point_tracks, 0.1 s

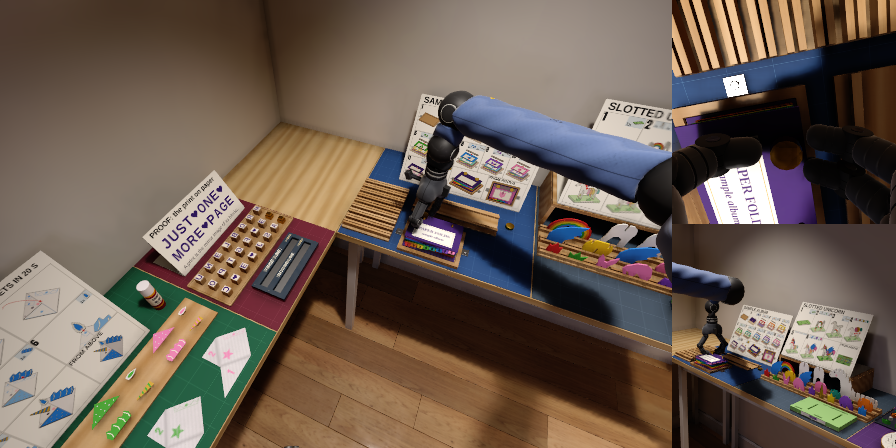R 273 -19 1019, 1 66 75, 62 -59 52, 34, tips 0 -29 158, 15 27 160, -15 27 160. Base. Camera 1588, 0 -66 -75
0: (430.1, 188.5, 0.928)
1: (417.8, 221.9, 1.005)
2: (426.0, 211.9, 1.032)
3: (0.000, -0.029, 0.158)
4: (0.015, 0.027, 0.160)
5: (-0.015, 0.027, 0.160)
base: (0.000, 0.000, 0.000)

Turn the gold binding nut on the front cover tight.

0: (430.9, 186.5, 0.924)
1: (420.9, 221.0, 0.997)
2: (424.5, 209.2, 1.030)
3: (0.000, -0.030, 0.158)
5: (-0.015, 0.028, 0.160)
